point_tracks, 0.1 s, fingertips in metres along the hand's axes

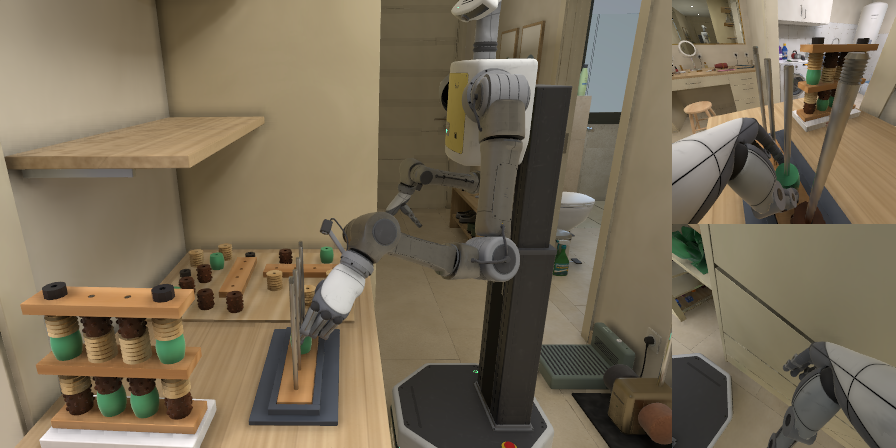R 256 27 1696, 39 88 29, -92 37 12, 104, tips 9 -10 133, 25 112 135, 7 113 135, -11 113 131. L -63 201 836, -52 77 38, 17 -34 93, 20, tips 14 -25 134, 16 -74 135, 7 -49 68, -11 -46 60. Base. Camera 1400, -1 -95 -31
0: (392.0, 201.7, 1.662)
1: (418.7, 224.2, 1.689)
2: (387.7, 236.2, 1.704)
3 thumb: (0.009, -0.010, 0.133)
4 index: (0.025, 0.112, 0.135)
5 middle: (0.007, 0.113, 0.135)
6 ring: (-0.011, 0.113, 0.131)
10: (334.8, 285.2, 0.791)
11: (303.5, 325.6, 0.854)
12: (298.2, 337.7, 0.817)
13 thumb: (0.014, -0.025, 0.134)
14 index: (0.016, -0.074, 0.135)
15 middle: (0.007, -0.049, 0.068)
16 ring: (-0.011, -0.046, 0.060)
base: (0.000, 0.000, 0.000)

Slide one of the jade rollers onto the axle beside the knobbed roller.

0: (391.9, 201.7, 1.662)
1: (418.7, 224.1, 1.689)
2: (387.7, 236.2, 1.703)
10: (334.5, 286.7, 0.793)
11: (302.5, 329.2, 0.849)
12: (299.2, 336.9, 0.826)
13 thumb: (0.016, -0.050, 0.127)
14 index: (0.020, -0.050, 0.127)
15 middle: (0.007, -0.048, 0.068)
16 ring: (-0.011, -0.045, 0.061)
